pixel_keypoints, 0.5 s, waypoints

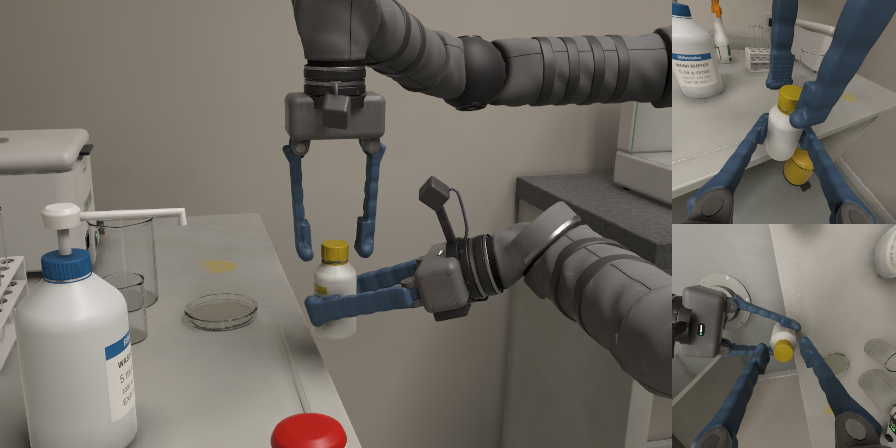R -2 21 797, 0 96 28, -98 5 -18, 48. L -8 86 819, -90 24 37, 31 -26 91, 40. Camera 384, 0 -96 -28

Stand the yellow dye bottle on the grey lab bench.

R498353497530514498465519496 L592580498499601494485625504
